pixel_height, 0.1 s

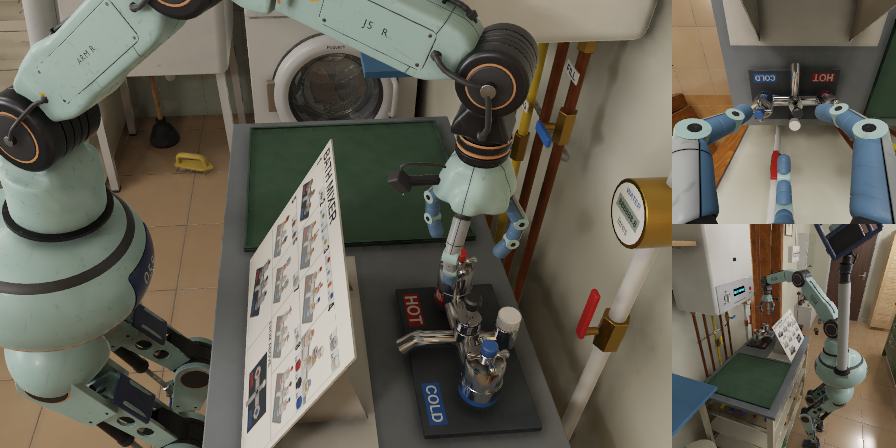R 161 557 577, -1 100 0, 44 0 90, 80, tips 0 -48 146, 42 24 147, -42 24 147. Base. Camera 827, 0 66 75, 100 0 0

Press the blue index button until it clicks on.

done
